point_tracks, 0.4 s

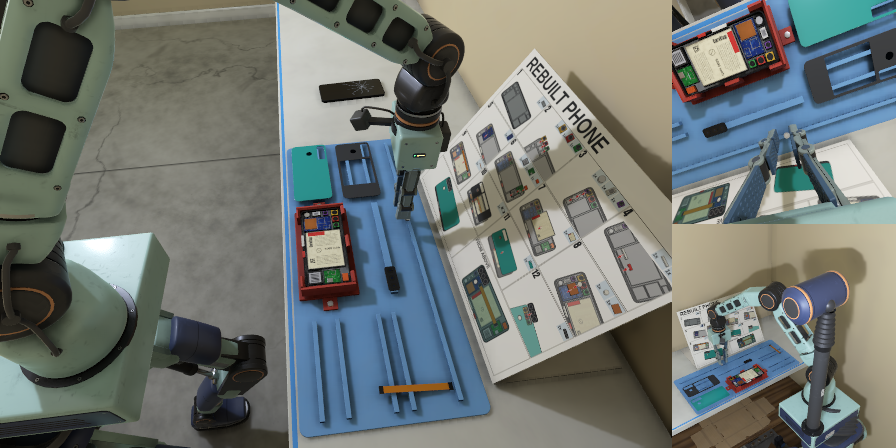R 119 -37 703, 2 64 77, -3 -77 64, 20. Camera 578, -3 -63 -78
0: (410.3, 150.1, 0.610)
1: (403.3, 210.7, 0.690)
2: (400.1, 194.2, 0.715)

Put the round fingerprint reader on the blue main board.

0: (421.7, 154.7, 0.620)
1: (414.8, 213.5, 0.700)
2: (409.6, 197.1, 0.725)
